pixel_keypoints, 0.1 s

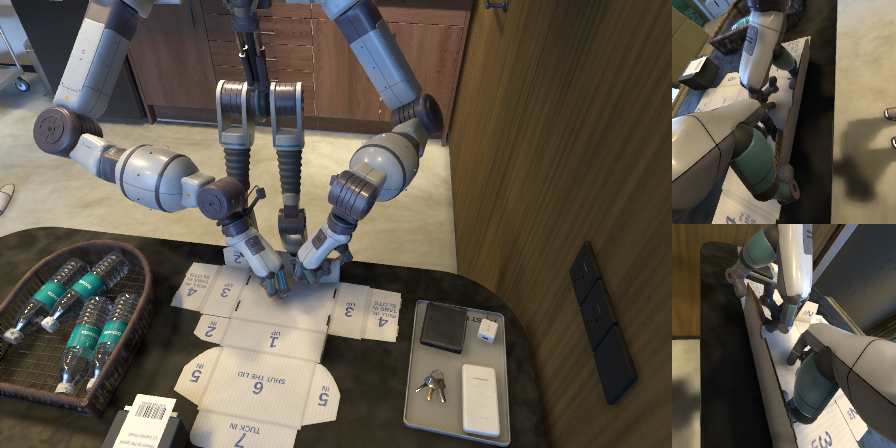R -162 154 1140, 1 73 69, 64 52 -56, 31, tips 22 23 136, 24 94 137, 8 55 93. L -18 119 1132, 24 60 76, 85 -51 13, 28, tips 25 -25 133, 25 -91 135, 9 -54 93. Base. Camera 910, 0 -72 -70

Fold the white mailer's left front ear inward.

R428547509427585511440607507t502495502i498511504m500500500 L482532496499566500486581496t499499499i500500499m500500500
